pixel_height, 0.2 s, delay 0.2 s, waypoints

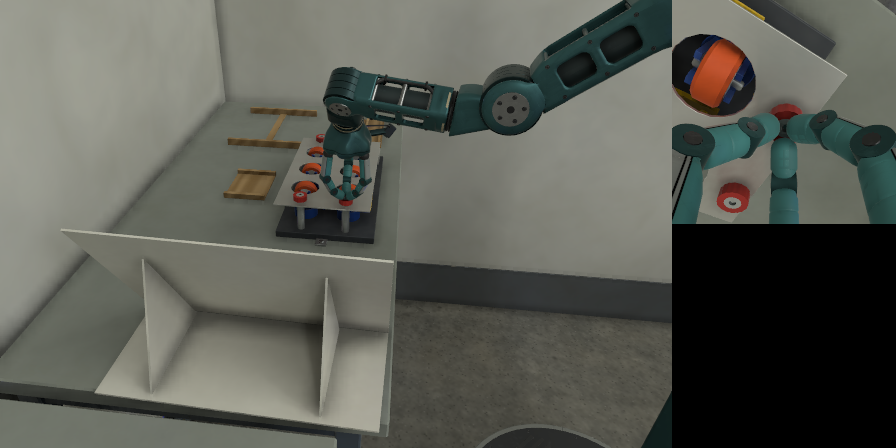R 23 521 918, -1 100 0, -11 0 -99, 7, tips 0 -13 152, 10 6 151, -9 5 151. Base. Camera 632, 0 55 84, 100 -1 0

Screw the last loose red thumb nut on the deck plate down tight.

R345189114500446498503t500500501i502501502m498501502 B500500500
